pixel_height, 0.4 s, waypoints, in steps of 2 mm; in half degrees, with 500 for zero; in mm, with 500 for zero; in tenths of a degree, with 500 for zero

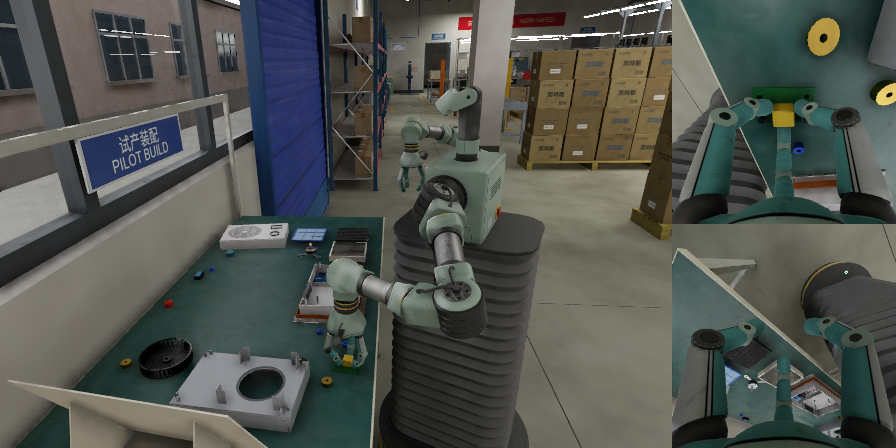R 288 497 1667, 0 100 0, 15 0 -99, 53, tips 0 -34 147, 30 17 147, -30 17 147. L 6 704 863, 0 100 0, -97 0 -26, 27, tips 0 22 147, 19 -12 147, -18 -10 146. Base. Camera 1545, -1 36 93, 100 3 0

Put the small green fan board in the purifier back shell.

R409186524t500500500i500501501m500501501 L347357421500500500481t500486494i484510492m515509492 B500500500
